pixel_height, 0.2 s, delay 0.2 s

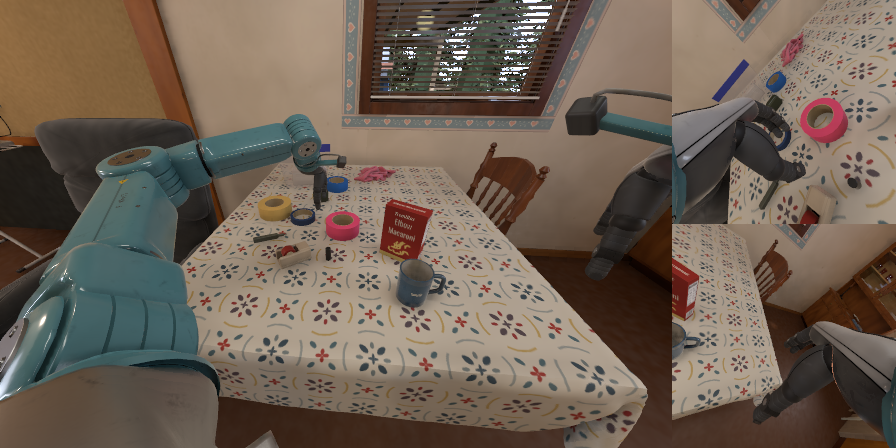R 324 169 212, 0 100 0, 77 0 64, 96, tips 15 -12 123, 21 106 124, 4 106 125. L -48 296 593, 1 100 0, -7 0 -100, 56, tips 15 -12 124, 24 -83 126, 7 -82 125. Camera 479, 0 54 84, 100 0 0

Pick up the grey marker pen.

R604246310 L286201165500475501488t500494500i500505499m500504500
